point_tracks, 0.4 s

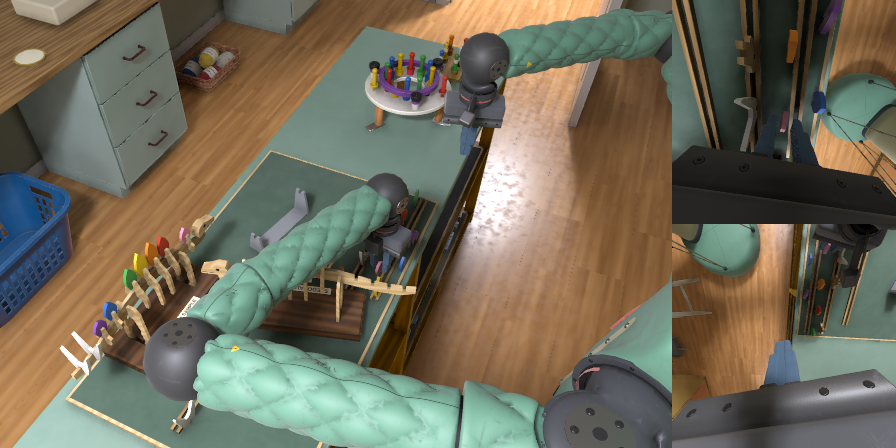R 266 -157 1225, 0 68 73, -99 -11 10, 0. L 98 85 1313, 0 68 74, 82 42 -39, 20. Camera 1069, 0 -68 -73
0: (474.8, 98.0, 1.137)
1: (469.6, 147.1, 1.224)
2: (459.8, 146.2, 1.226)
10: (382.4, 225.1, 1.225)
11: (387.2, 265.9, 1.305)
12: (371.6, 257.8, 1.321)

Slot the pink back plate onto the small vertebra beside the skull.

0: (474.8, 98.0, 1.137)
1: (469.6, 147.2, 1.224)
2: (459.7, 146.3, 1.226)
10: (382.3, 224.8, 1.224)
11: (383.3, 263.8, 1.309)
12: (375.4, 259.7, 1.317)
